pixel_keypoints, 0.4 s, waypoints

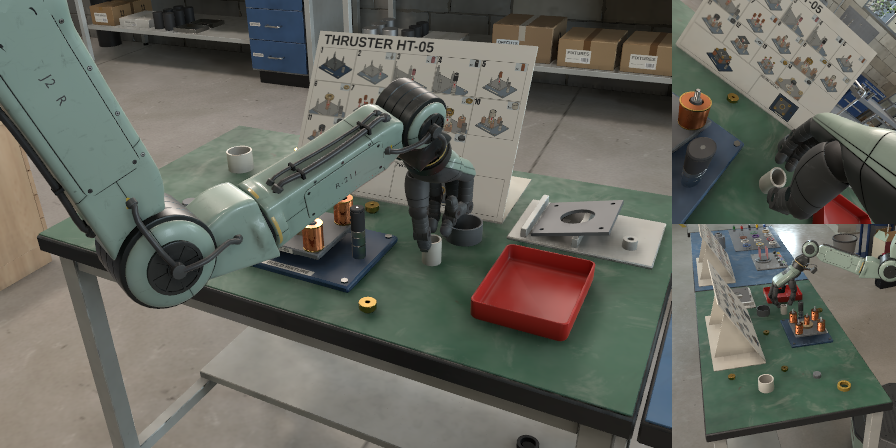R 146 12 1043, 5 88 47, 50 -43 75, 35, tips 19 29 149, 31 83 150, 8 83 150, -13 49 79. Base. Camera 565, -5 -88 -47

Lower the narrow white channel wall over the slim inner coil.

R595415508590528517597516498t500506499i499493499m500493499r500500500 B500500500
